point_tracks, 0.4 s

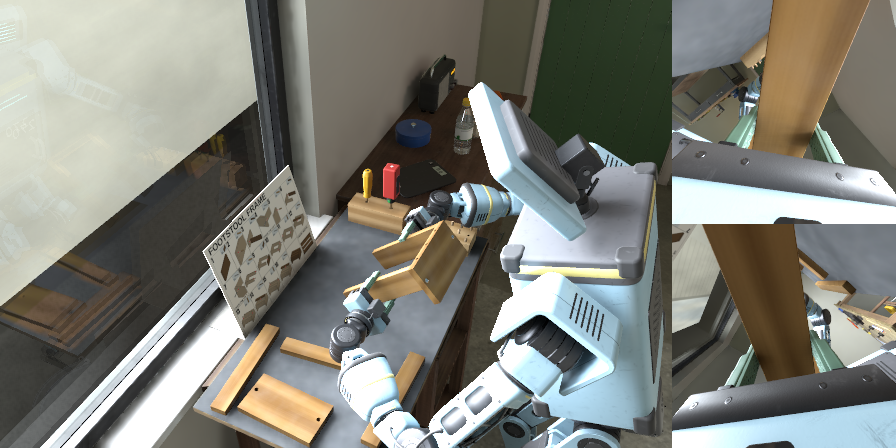R 204 66 1618, -48 57 -67, 61 76 21, 64. L 123 159 1520, 49 -57 66, -61 -76 -20, 64. Base. Camera 2078, -4 -78 -62
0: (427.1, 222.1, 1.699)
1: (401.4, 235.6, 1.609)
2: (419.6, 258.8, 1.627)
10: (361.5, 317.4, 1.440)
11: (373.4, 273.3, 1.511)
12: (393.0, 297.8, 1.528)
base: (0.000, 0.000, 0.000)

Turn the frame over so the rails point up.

0: (432.1, 221.9, 1.687)
1: (411.9, 235.6, 1.589)
2: (416.8, 257.7, 1.627)
10: (361.6, 314.6, 1.432)
11: (381.6, 272.1, 1.492)
12: (387.5, 294.7, 1.530)
